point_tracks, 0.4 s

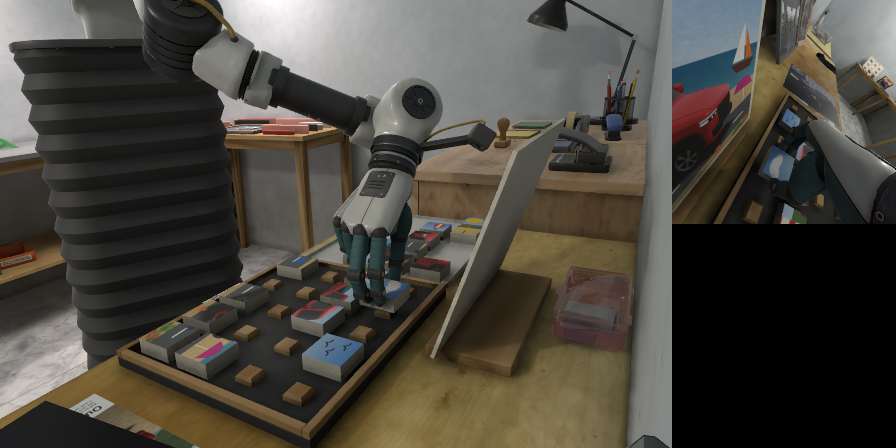R 58 74 569, 5 95 30, -53 27 -80, 40, tips 15 19 124, 23 74 125, 6 74 125, -10 43 56, -22 42 51. Base. Camera 292, -5 -95 -29
0: (381.4, 187.1, 0.533)
1: (393.8, 274.8, 0.593)
2: (371.6, 293.5, 0.545)
3: (0.015, 0.019, 0.124)
4: (0.023, 0.074, 0.125)
5: (0.006, 0.074, 0.125)
6: (-0.010, 0.043, 0.056)
7: (-0.022, 0.042, 0.051)
base: (0.000, 0.000, 0.000)

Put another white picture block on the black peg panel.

0: (382.3, 201.2, 0.539)
1: (392.5, 288.6, 0.593)
2: (375.2, 304.1, 0.555)
3: (0.015, 0.018, 0.124)
4: (0.023, 0.075, 0.125)
5: (0.006, 0.075, 0.125)
6: (-0.011, 0.042, 0.056)
7: (-0.021, 0.042, 0.051)
